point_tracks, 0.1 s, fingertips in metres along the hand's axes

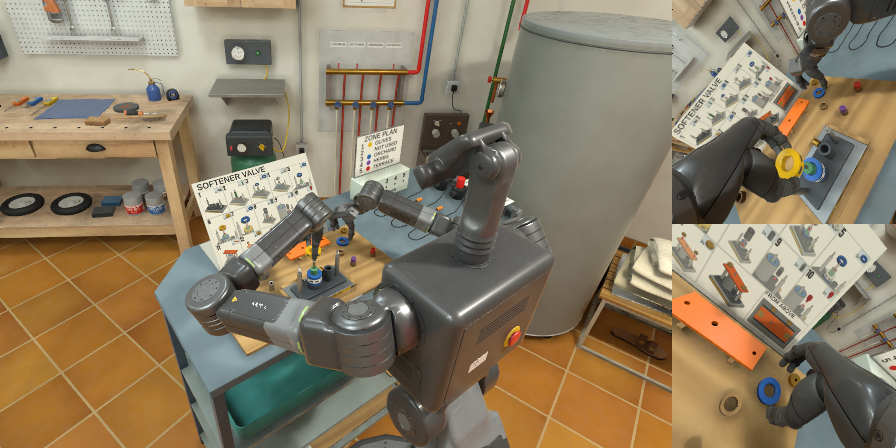R 24 28 1455, -3 82 57, -64 -45 62, 61, tips 15 8 124, 24 85 126, 6 85 125, -10 40 66, -22 39 59. L -65 71 1178, -4 82 57, 18 56 -81, 38, tips 15 -16 124, 24 -69 126, 6 -69 125, -10 -42 56, -22 -42 51. Base. Camera 908, 3 -82 -57
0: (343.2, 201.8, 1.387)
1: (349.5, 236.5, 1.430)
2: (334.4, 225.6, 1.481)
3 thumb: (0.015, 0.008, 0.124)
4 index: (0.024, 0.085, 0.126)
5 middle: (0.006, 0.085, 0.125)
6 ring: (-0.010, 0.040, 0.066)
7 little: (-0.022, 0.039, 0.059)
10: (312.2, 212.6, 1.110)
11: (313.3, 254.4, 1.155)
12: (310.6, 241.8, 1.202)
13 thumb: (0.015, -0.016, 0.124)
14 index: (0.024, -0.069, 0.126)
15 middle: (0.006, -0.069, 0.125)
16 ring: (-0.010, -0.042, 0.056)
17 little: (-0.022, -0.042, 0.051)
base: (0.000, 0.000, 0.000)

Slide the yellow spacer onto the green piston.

0: (343.1, 201.9, 1.387)
1: (349.4, 236.5, 1.430)
2: (334.3, 225.6, 1.481)
4 index: (0.024, 0.084, 0.125)
5 middle: (0.006, 0.084, 0.125)
7 little: (-0.021, 0.039, 0.059)
10: (313.7, 218.2, 1.122)
11: (314.5, 257.6, 1.174)
12: (312.5, 248.2, 1.208)
13 thumb: (0.016, -0.029, 0.123)
14 index: (0.023, -0.062, 0.125)
15 middle: (0.006, -0.063, 0.124)
16 ring: (-0.010, -0.042, 0.057)
17 little: (-0.021, -0.042, 0.051)
